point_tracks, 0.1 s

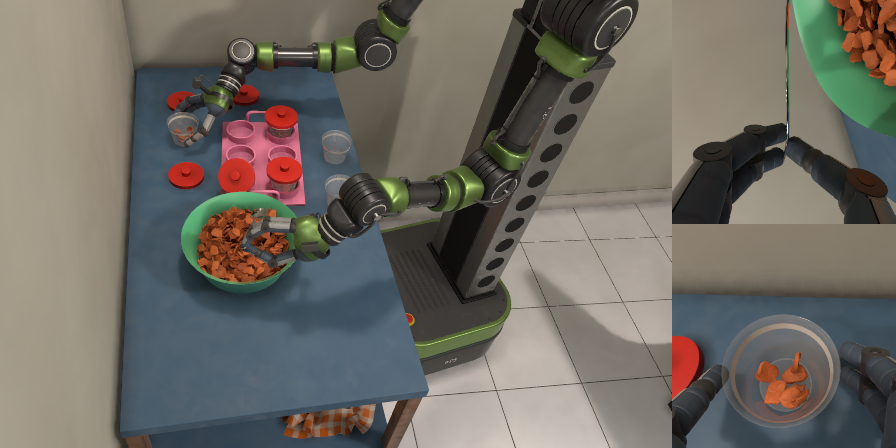R -390 -248 1528, -78 58 24, -35 -73 59, 93, tips 0 -56 145, 12 55 147, -12 54 147. L -163 37 1123, -99 8 6, 10 90 42, 0, tips 0 9 144, 12 -5 146, -12 -5 145. Base. Camera 1839, 11 -66 -75
0: (217.9, 97.7, 1.499)
1: (188.4, 141.0, 1.494)
2: (179.5, 113.3, 1.561)
3: (0.000, -0.056, 0.145)
4: (0.012, 0.055, 0.147)
5: (-0.012, 0.054, 0.147)
10: (311.7, 237.4, 1.116)
11: (249.8, 247.2, 1.127)
12: (248.1, 237.8, 1.119)
13: (0.000, 0.009, 0.144)
14: (0.012, -0.005, 0.146)
15: (-0.012, -0.005, 0.145)
base: (0.000, 0.000, 0.000)

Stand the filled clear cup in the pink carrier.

0: (220.5, 89.8, 1.484)
1: (190.7, 133.5, 1.479)
2: (181.6, 105.8, 1.547)
5: (-0.012, 0.055, 0.147)
13: (0.000, -0.016, 0.130)
14: (0.012, 0.017, 0.132)
15: (-0.012, 0.018, 0.132)
